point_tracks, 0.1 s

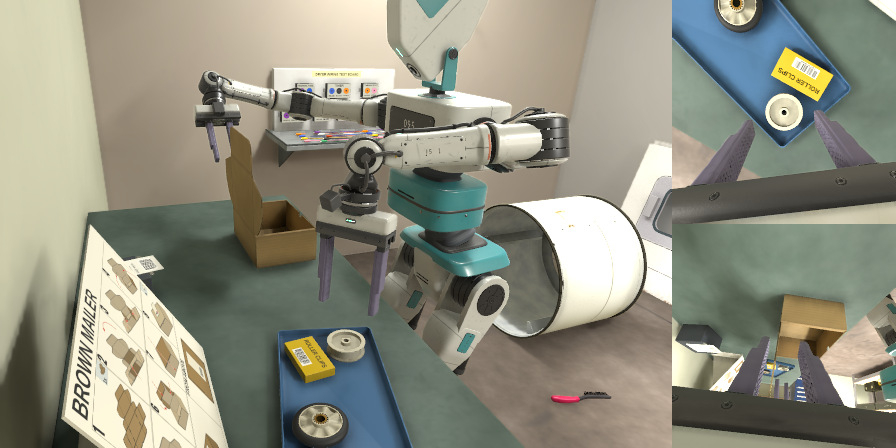R -318 -195 1419, 26 91 -33, 91 -12 39, 41. L 22 135 869, -9 96 28, -89 -20 40, 84. Base. Camera 554, 4 -93 -37
0: (217.6, 120.6, 1.459)
1: (214.5, 156.0, 1.407)
2: (235.5, 154.7, 1.431)
10: (354.1, 234.6, 0.835)
11: (321.5, 291.6, 0.890)
12: (374.8, 307.0, 0.848)
base: (0.000, 0.000, 0.000)

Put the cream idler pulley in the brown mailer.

0: (217.5, 120.6, 1.459)
1: (214.4, 156.0, 1.407)
2: (235.4, 154.7, 1.431)
10: (354.0, 239.4, 0.838)
11: (321.5, 295.9, 0.892)
12: (374.6, 311.5, 0.850)
